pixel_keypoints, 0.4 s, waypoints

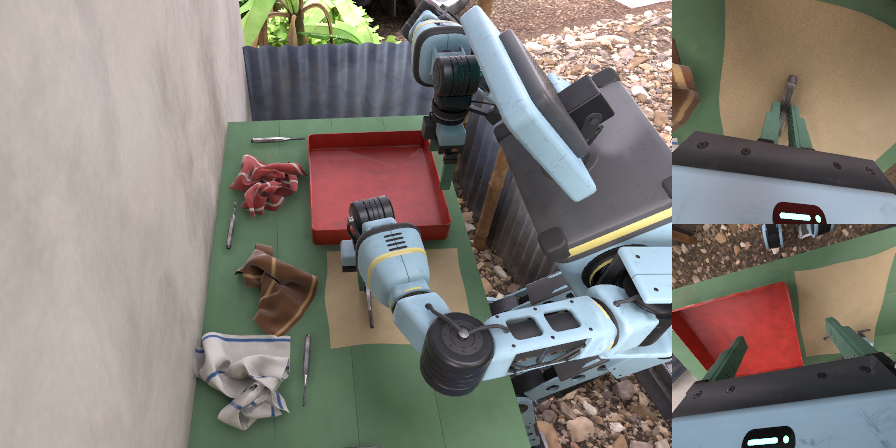R 214 -123 1140, 0 68 73, 6 73 -68, 110. L 66 127 1176, 0 68 74, 100 -5 5, 13. Base. Camera 974, 0 -68 -73

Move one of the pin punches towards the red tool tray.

R610339500 L532536506534589505525590506
